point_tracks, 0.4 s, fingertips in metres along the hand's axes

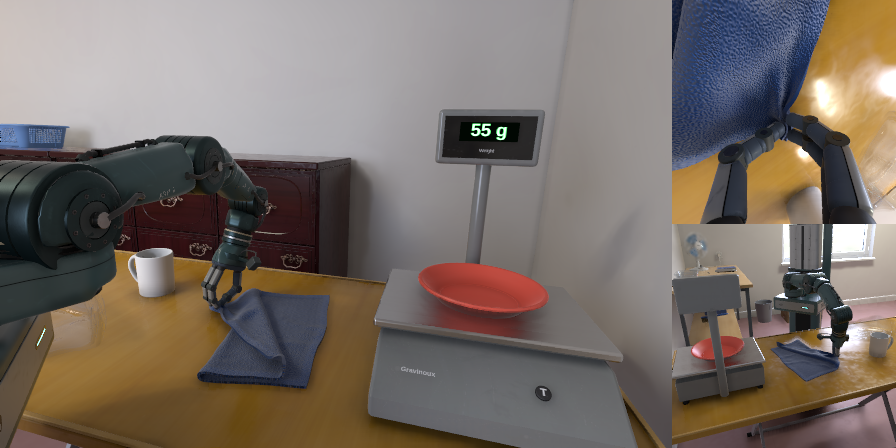R -247 165 767, -26 96 -7, -58 -21 -79, 1, tips 0 -6 119, 10 9 122, -10 9 122. Camera 360, 2 -97 -23
0: (233.6, 246.2, 0.776)
1: (221.9, 301.5, 0.775)
2: (213.7, 301.1, 0.759)
3 thumb: (0.000, -0.006, 0.119)
4 index: (0.010, 0.009, 0.122)
5 middle: (-0.010, 0.009, 0.122)

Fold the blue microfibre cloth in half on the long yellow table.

0: (247.3, 223.0, 0.759)
1: (233.9, 278.4, 0.765)
2: (225.3, 277.2, 0.752)
3 thumb: (0.000, -0.001, 0.117)
4 index: (0.010, 0.003, 0.120)
5 middle: (-0.010, 0.005, 0.120)
